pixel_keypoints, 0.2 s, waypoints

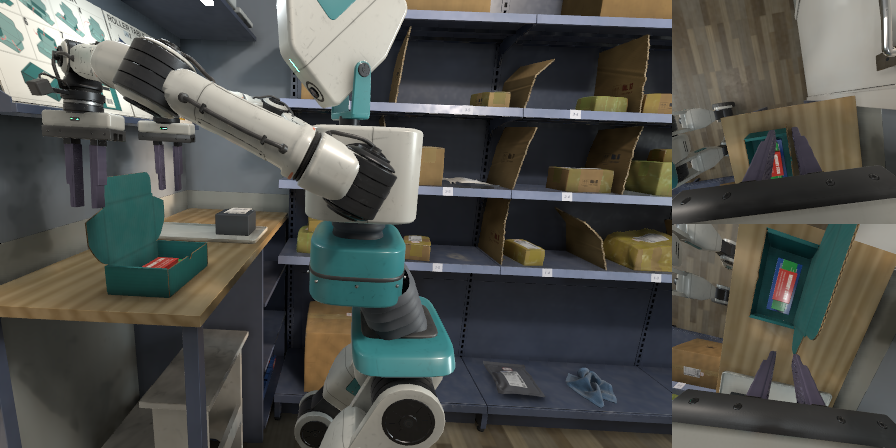R -450 -105 994, -7 96 27, -99 -5 -10, 30. L -481 -44 710, -6 99 15, -100 -6 3, 30. Base. Camera 339, 4 -98 -21

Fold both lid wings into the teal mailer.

R322375496335443496317441501 L250372512240464511265467511 B500500500
